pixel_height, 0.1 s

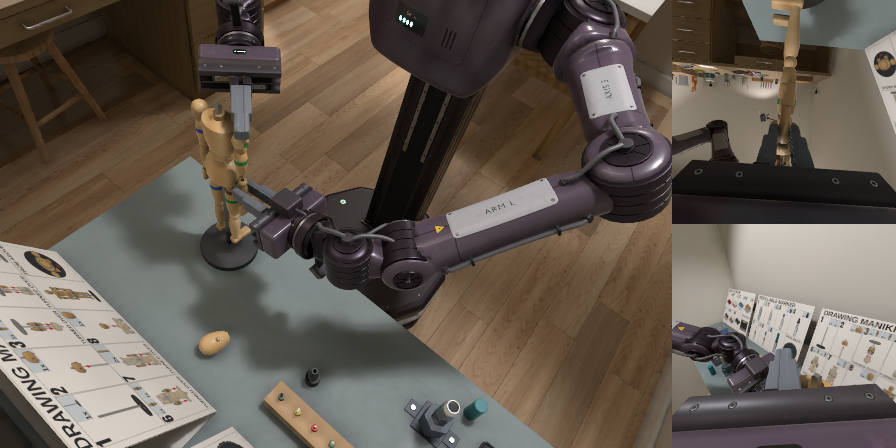R -63 476 476, 12 22 -97, -99 0 -12, 0. L -59 608 473, -73 21 65, -66 1 -75, 14. Base. Camera 827, 11 81 57, 99 -13 0

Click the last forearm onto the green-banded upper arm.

R240129350500500500501 L244190220501499501486 B500500500
